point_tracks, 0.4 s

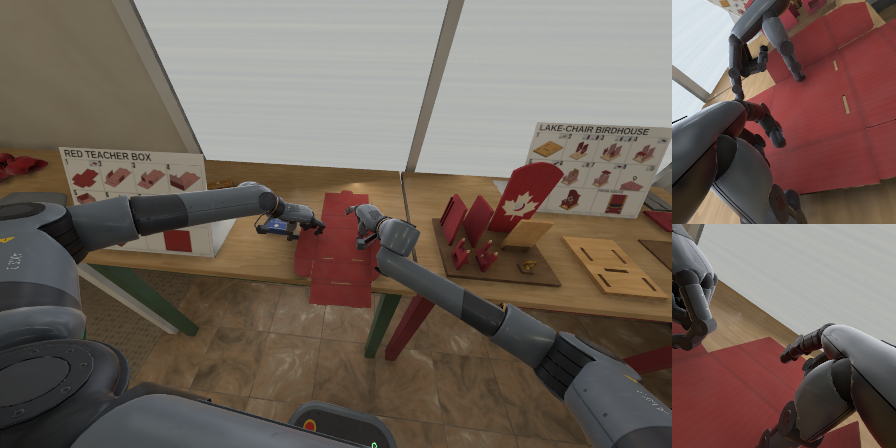R 62 7 726, -27 37 89, -21 -92 32, 62, tips 15 -7 123, 28 99 125, 6 44 75, -13 40 67. L -95 38 727, 10 67 74, -94 30 -14, 29, tips 18 -15 108, 27 -78 108, 6 -44 75, -13 -40 67. Base. Head 11 46. Camera 564, 0 -70 -72
0: (369.1, 209.3, 0.620)
1: (357.1, 237.1, 0.713)
2: (351.0, 213.6, 0.740)
3: (0.015, -0.007, 0.123)
4: (0.028, 0.099, 0.125)
5: (0.006, 0.044, 0.075)
6: (-0.013, 0.040, 0.067)
10: (297.5, 208.1, 0.639)
11: (298.5, 236.9, 0.724)
12: (313.1, 232.3, 0.731)
13: (0.018, -0.015, 0.108)
14: (0.027, -0.078, 0.108)
15: (0.006, -0.044, 0.075)
16: (-0.013, -0.040, 0.067)
base: (0.000, 0.000, 0.000)
head: (0.200, 0.799)

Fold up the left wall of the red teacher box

0: (368.8, 211.6, 0.625)
1: (356.3, 238.4, 0.718)
2: (350.6, 215.1, 0.744)
3: (0.021, -0.007, 0.124)
10: (303.1, 202.0, 0.621)
11: (306.2, 232.0, 0.707)
12: (319.4, 225.8, 0.715)
13: (0.019, -0.017, 0.106)
14: (0.027, -0.078, 0.109)
15: (0.006, -0.044, 0.074)
16: (-0.013, -0.040, 0.066)
